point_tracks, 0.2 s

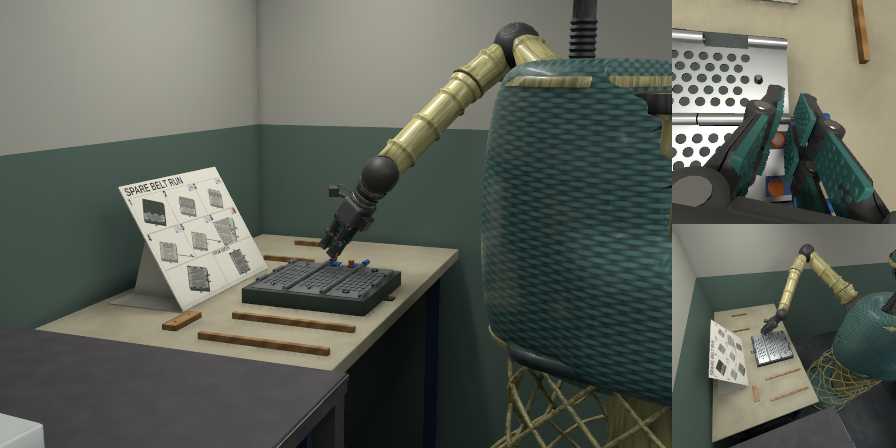R -10 53 1956, -49 72 49, 59 -15 80, 12. Base. Camera 1348, 0 -98 -18
0: (355.3, 208.9, 1.897)
1: (327.1, 245.5, 1.943)
2: (334.9, 243.3, 1.969)
base: (0.000, 0.000, 0.000)

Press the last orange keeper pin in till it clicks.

0: (355.3, 211.5, 1.898)
1: (328.7, 247.5, 1.949)
2: (333.4, 246.1, 1.965)
